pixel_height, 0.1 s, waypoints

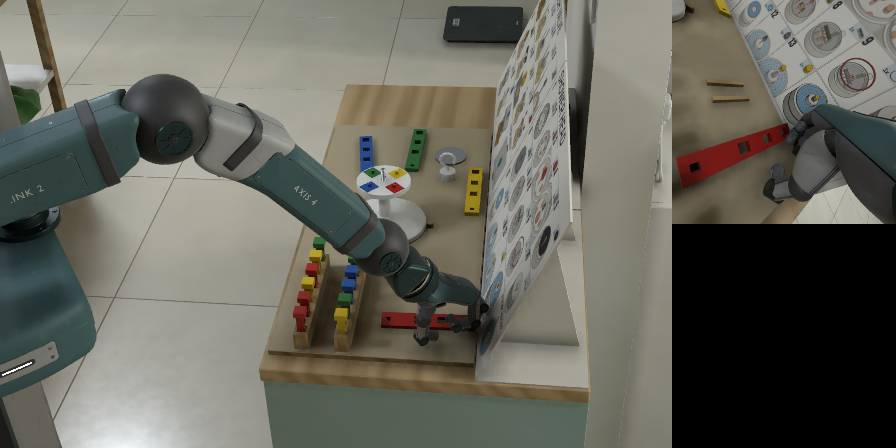R 99 1047 1146, -2 100 -3, 92 3 38, 20, tips 16 22 107, 17 72 107, 6 44 75. Base. Camera 1061, -4 59 81, 100 6 0

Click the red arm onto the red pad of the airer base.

R445351011500498501501t500500499i500501501m500500500
